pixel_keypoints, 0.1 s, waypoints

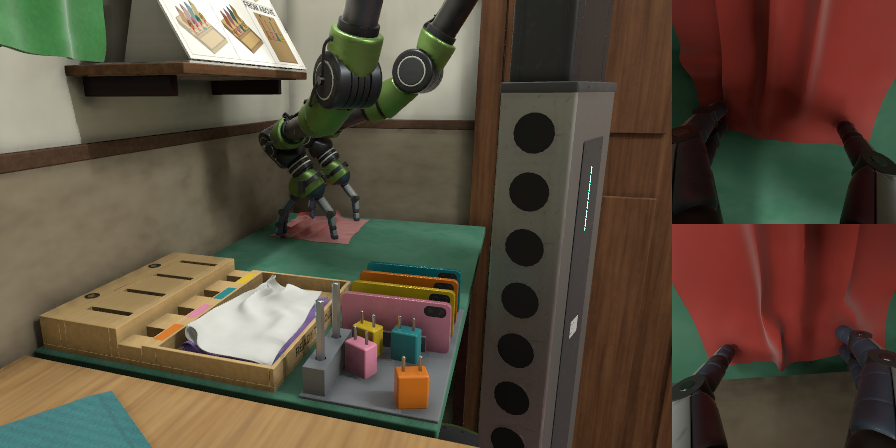R -5 -27 1453, 1 97 25, -95 -7 31, 113, tips 0 -64 146, 12 63 147, -12 69 146. L -70 18 1279, 0 97 25, 95 8 -31, 122, tips 0 69 146, 12 -68 146, -12 -71 146. Base. Camera 350, -1 -97 -25

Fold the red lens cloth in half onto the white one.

R497421500517487502478483498t500512502i500491502m500489503 L470439500495514502448506499t500491502i500507502m500508502 B500500500
